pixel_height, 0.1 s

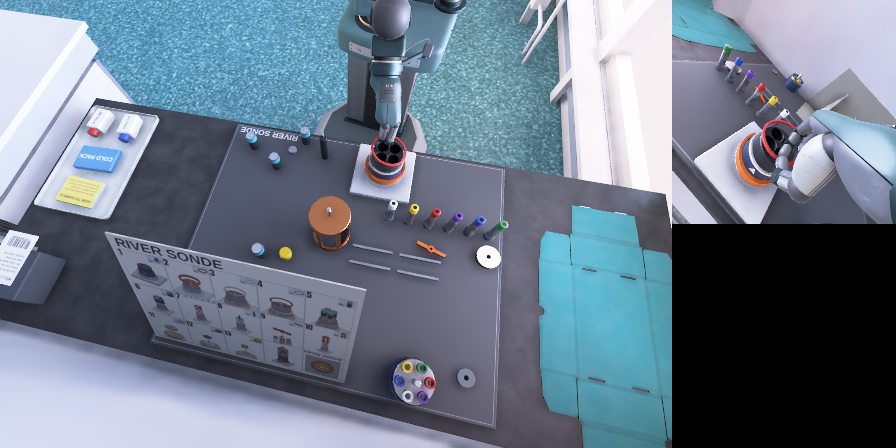R 102 614 452, 0 100 -6, -5 -6 -100, 0, tips 17 38 107, 19 52 108, 7 44 64. Base. Camera 732, -2 93 36, 100 2 0

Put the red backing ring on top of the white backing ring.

R385138115497500500501t501504499i500497497m500500500 B500500500
